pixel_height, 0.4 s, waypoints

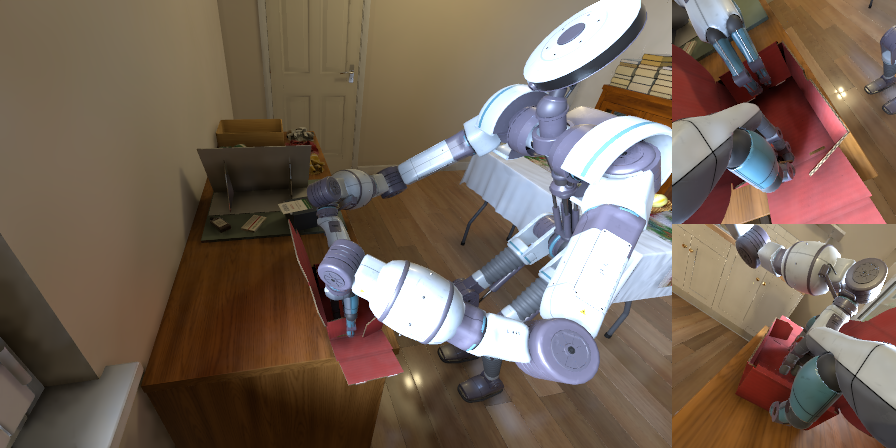R 39 674 735, 5 98 -21, 22 -21 -95, 54, tips 21 25 153, 30 93 154, 6 105 154. L 56 702 546, 17 92 -36, 26 -39 -88, 0, tips 25 -46 152, 32 -65 154, 6 -65 151. Base. Camera 726, 2 56 83, 100 -4 0

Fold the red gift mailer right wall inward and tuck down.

R339271050501501500518t500490500i500513500m500504500 L347331012495501496500t499471489i496518492m500502500 B500500500
